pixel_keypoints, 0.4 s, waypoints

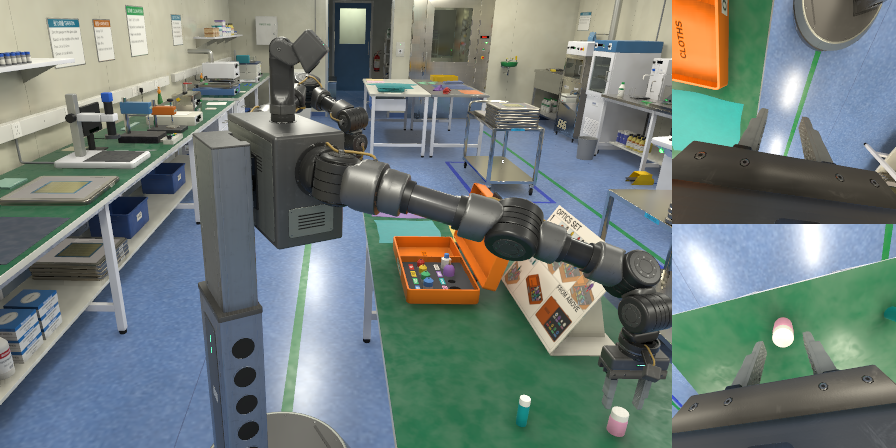R 583 361 1043, -2 93 37, -100 -2 0, 52. L 59 -86 1833, -1 93 36, -100 -1 0, 44. Base. Camera 784, 1 -93 -36

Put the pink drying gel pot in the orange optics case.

R793714515797786514763785514 L516414500 B500500500
